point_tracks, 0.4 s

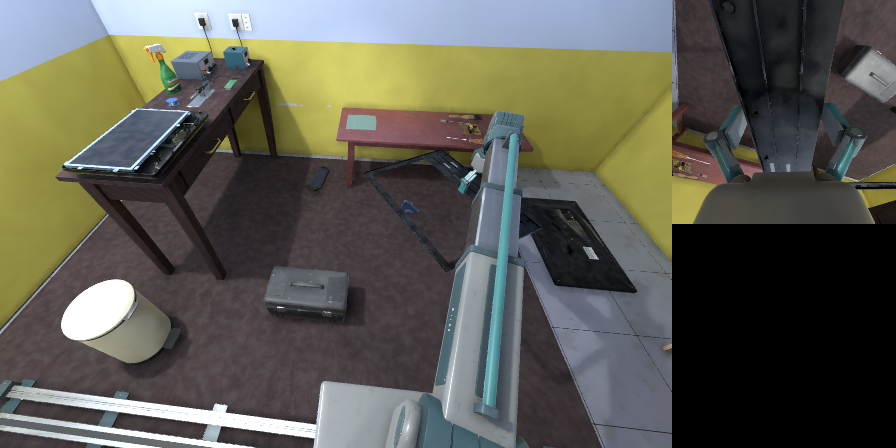R 474 -126 919, 0 66 76, -91 31 -27, 92. Base. Head 6 49. Camera 1375, 0 -66 -75
0: (487.4, 157.0, 0.829)
1: (484.8, 181.9, 0.934)
2: (459.8, 190.9, 0.904)
base: (0.000, 0.000, 0.000)
head: (0.099, 0.852)

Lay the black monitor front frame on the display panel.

0: (470.4, 133.4, 0.794)
1: (469.6, 163.4, 0.895)
2: (443.5, 169.6, 0.873)
